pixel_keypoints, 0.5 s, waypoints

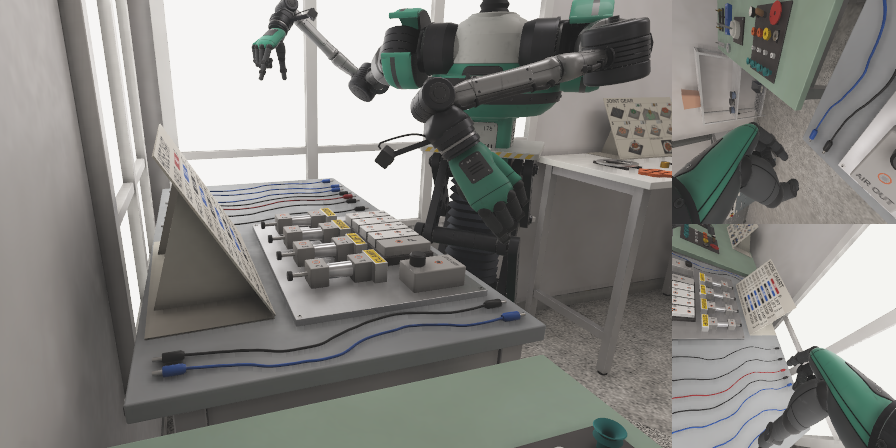R -183 -429 1320, 0 95 31, -46 28 -85, 72, tips 15 -12 123, 15 105 124, 6 44 75, -10 40 66, -21 39 60. L 250 9 705, 51 62 60, -21 -58 79, 18, tips 15 -22 124, 15 -67 125, 6 -43 74, -10 -40 66, -22 -39 60. Base. Camera 365, 0 -95 -31

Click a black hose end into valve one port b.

R435212500445279500427279500t500500500i500500500m500500500r500500500l500500500 L615498579648563542661575543t500496500i499500500m500500499r500500499l500500500 B500500500
